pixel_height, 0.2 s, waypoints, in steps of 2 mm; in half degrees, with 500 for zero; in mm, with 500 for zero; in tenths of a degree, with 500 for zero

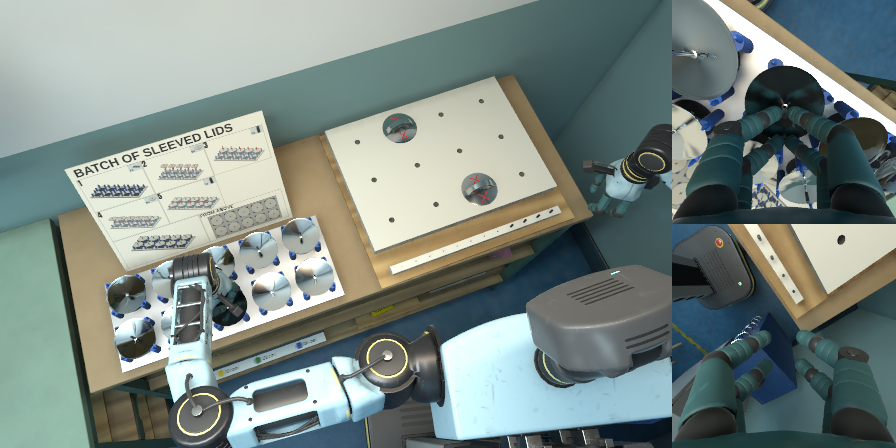R 576 1051 459, 0 100 0, 26 0 97, 25, tips 18 -21 131, 19 21 131, -19 21 131, -19 -21 131. L -260 1171 267, 1 100 0, -64 0 -77, 4, tips 19 11 130, 19 -10 131, -19 -7 131, -19 8 130. Base. Camera 2057, 0 93 36, 100 0 0

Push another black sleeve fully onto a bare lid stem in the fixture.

R601198503500500500501t500500500i500500500m500500500r500500500 L218296451500500501510t500505500i500494500m500492500r500506500 B500500500
